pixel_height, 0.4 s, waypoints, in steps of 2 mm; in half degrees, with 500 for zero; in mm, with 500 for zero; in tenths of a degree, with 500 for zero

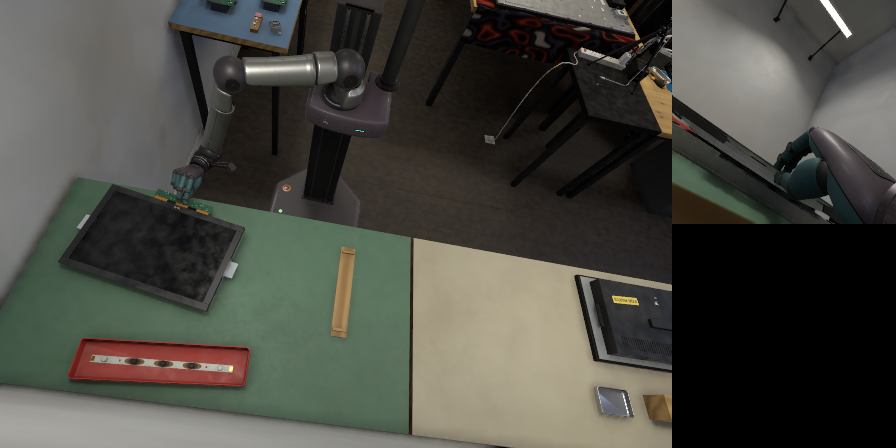R -332 1022 582, -21 36 -91, -8 -93 -35, 0, tips 15 41 124, 23 52 124, 6 52 123, -10 43 55, -22 42 51. Base. Camera 1922, 15 87 46, 99 -16 0

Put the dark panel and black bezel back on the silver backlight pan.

R182200450502504499500t508547466i494474484m498475481r500500500l500500500 B500500500
